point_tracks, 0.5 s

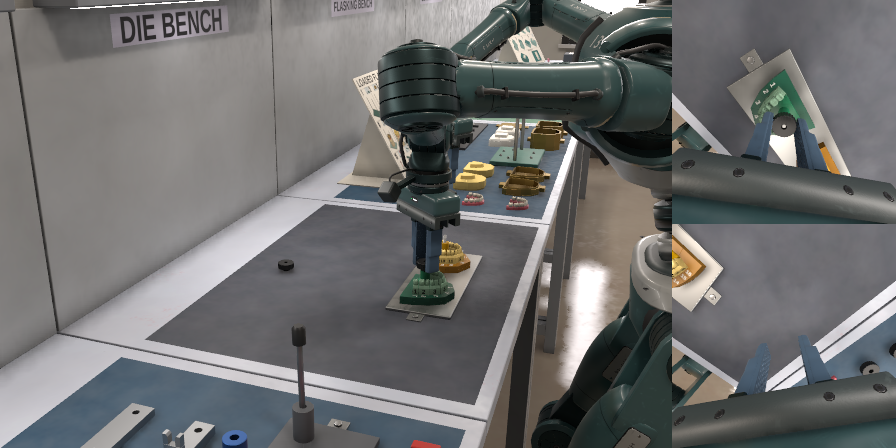R 214 -98 1438, 1 95 33, -61 -25 75, 36. L 144 59 1142, 1 94 33, -44 -29 85, 27. Base. Camera 1355, -1 -95 -33
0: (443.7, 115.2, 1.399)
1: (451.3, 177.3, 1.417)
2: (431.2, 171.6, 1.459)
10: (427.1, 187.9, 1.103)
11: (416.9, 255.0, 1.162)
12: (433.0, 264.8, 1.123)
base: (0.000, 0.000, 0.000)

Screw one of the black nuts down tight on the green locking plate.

0: (443.6, 115.2, 1.398)
1: (451.2, 177.2, 1.417)
2: (431.1, 171.6, 1.458)
10: (426.8, 188.0, 1.103)
11: (422.1, 255.6, 1.160)
12: (427.1, 264.3, 1.125)
